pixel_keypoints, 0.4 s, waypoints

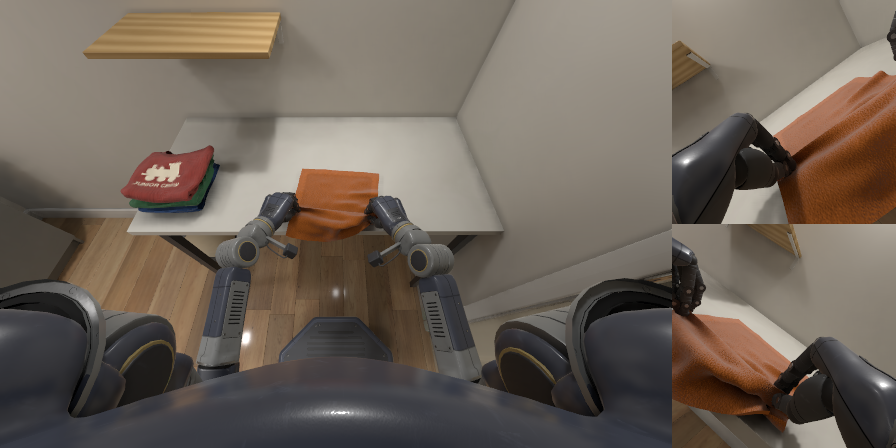R 95 -29 646, -26 2 97, -25 -97 -5, 2, tips 13 36 125, 19 53 126, 5 54 128, -13 48 122, -28 49 109. L -119 -42 671, 25 1 97, -23 97 5, 0, tips 11 -46 124, 20 -47 125, 4 -60 128, -13 -48 122, -27 -49 109. Base. Head 0 60. Camera 585, 0 -50 -87

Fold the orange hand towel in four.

R553495473534499479532492479t505531486i501480492m499489493r500500500l500500500 L440473502459483502460473502t508471486i499515493m501514494r500500500l500500500 E500499
